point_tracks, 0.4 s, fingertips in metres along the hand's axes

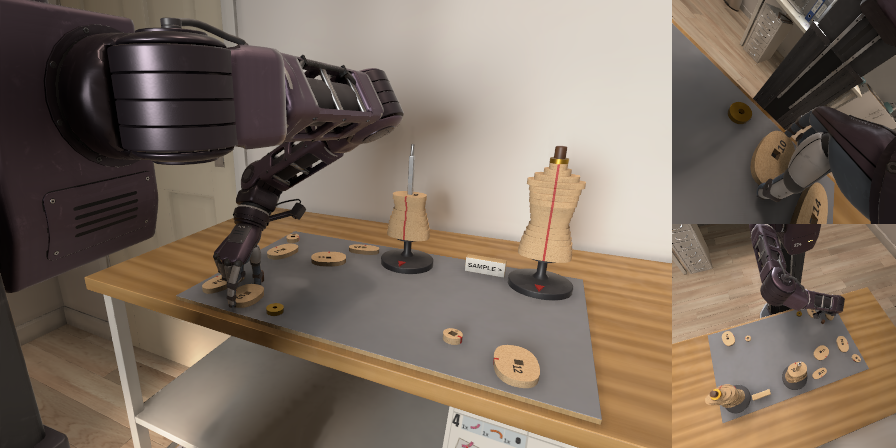R -161 118 727, 0 95 31, -38 29 -88, 45, tips 13 -1 105, 13 77 105, 5 37 53, -8 34 48, -18 35 44. Base. Camera 360, -1 -95 -31
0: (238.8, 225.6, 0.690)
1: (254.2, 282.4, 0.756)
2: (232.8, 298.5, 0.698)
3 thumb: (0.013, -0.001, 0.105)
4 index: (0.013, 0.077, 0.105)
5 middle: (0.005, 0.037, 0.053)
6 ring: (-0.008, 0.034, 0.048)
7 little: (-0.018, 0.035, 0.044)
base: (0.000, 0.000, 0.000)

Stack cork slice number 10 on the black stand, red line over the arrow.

0: (237.9, 222.5, 0.679)
1: (255.0, 282.8, 0.735)
2: (229.2, 291.9, 0.703)
3 thumb: (0.013, 0.014, 0.106)
4 index: (0.014, 0.062, 0.105)
5 middle: (0.005, 0.037, 0.052)
6 ring: (-0.008, 0.035, 0.047)
7 little: (-0.018, 0.035, 0.043)
